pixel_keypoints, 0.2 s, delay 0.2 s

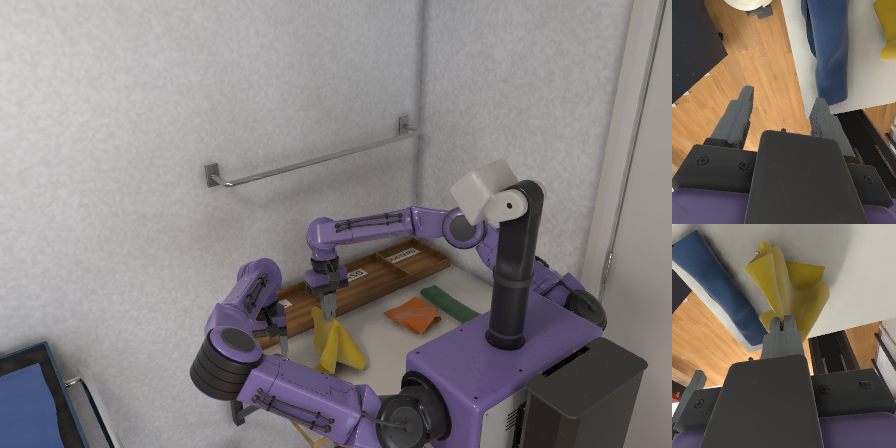R -16 227 1427, 7 95 29, 90 -19 39, 2. L -155 301 1298, 3 89 45, 98 -11 14, 64. Base. Camera 1001, -3 -89 -45

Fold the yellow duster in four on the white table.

R493555513496625502501624498 L427631500
